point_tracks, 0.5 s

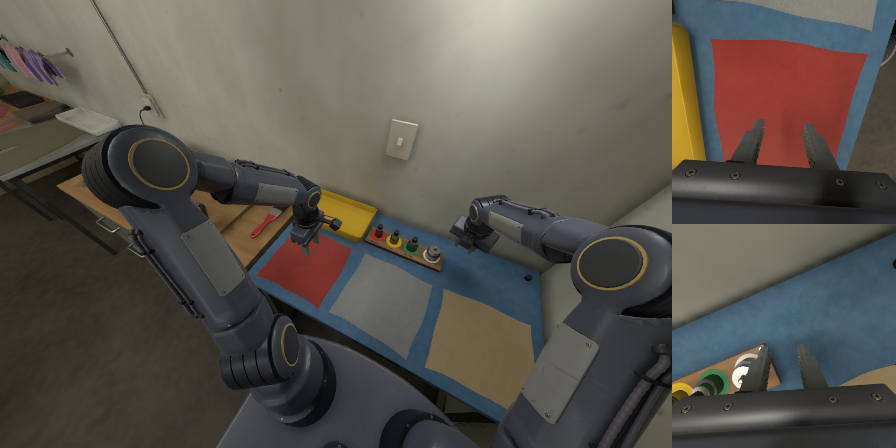R 415 72 724, 21 47 86, 70 54 -47, 31. L -79 71 717, 0 66 75, -46 67 -58, 45. Base. Camera 1540, 0 -66 -76
0: (475.3, 228.8, 0.621)
1: (455.8, 240.7, 0.736)
2: (471.1, 250.1, 0.712)
10: (306.5, 220.0, 0.626)
11: (304.6, 252.7, 0.698)
12: (315.4, 237.8, 0.736)
base: (0.000, 0.000, 0.000)

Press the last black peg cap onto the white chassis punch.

0: (510.8, 241.7, 0.610)
1: (491.1, 250.8, 0.724)
2: (506.1, 262.8, 0.695)
10: (306.6, 220.1, 0.626)
11: (304.7, 252.7, 0.697)
12: (315.5, 237.9, 0.735)
